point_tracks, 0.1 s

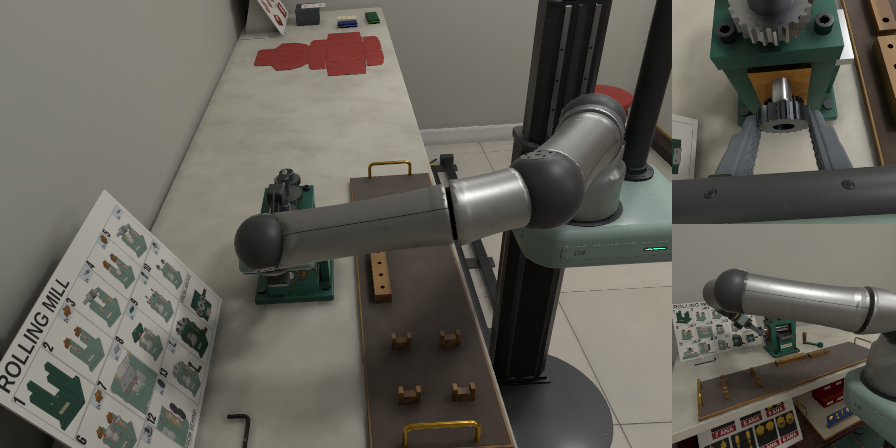R -86 68 965, 4 19 98, 100 -6 -3, 42. Base. Camera 718, -7 -83 -56
0: (274.2, 252.9, 0.847)
1: (266.3, 263.8, 0.966)
2: (302.5, 261.7, 0.964)
base: (0.000, 0.000, 0.000)

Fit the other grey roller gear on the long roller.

0: (274.6, 249.5, 0.853)
1: (269.6, 260.6, 0.971)
2: (299.7, 258.8, 0.970)
